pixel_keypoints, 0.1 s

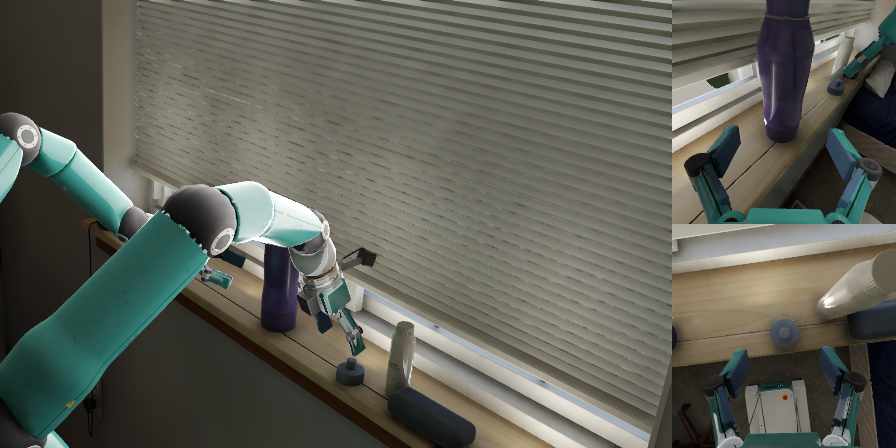R 9 197 1372, 24 80 55, 60 32 -73, 81. L -194 97 1563, 91 41 1, -13 32 -94, 96. Camera 726, 9 -94 -33

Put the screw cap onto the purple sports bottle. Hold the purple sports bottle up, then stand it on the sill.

R487592501 L348535500
